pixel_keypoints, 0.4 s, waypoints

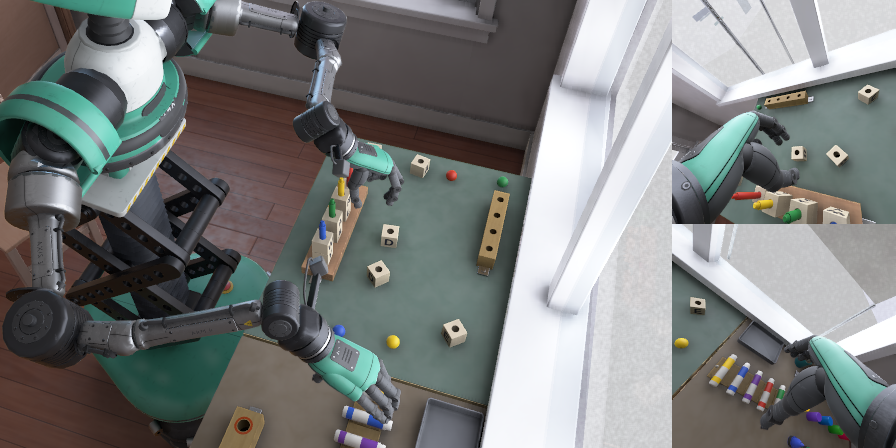R 28 252 1038, -1 63 77, 95 24 -18, 96, tips 15 -12 123, 21 106 124, 4 106 125, -13 107 122, -28 104 102. L 73 -47 1308, 1 70 71, -97 18 -16, 46, tips 15 -17 125, 23 -77 125, 6 -77 126, -10 -40 66, -21 -40 59. Base. Camera 1157, 1 -63 -78

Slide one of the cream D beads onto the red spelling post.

R520686500482726500553760500t500500500 L547472506527541507559523514t500500500i500500500r500499499l499500499 B500499500
